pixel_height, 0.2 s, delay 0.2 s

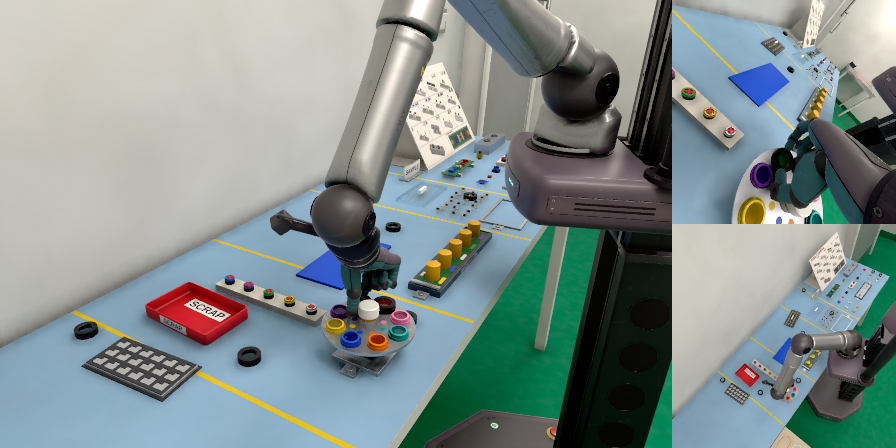R 40 460 722, 1 100 3, 37 -3 93, 17, tips 16 24 108, 17 68 109, 6 45 63, -11 43 56, -22 42 51. Base. Camera 517, 0 41 91, 100 0 0

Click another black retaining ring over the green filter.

R360301061500500500498t500499500i500500500m500500500r500500500l501500501 B500500500
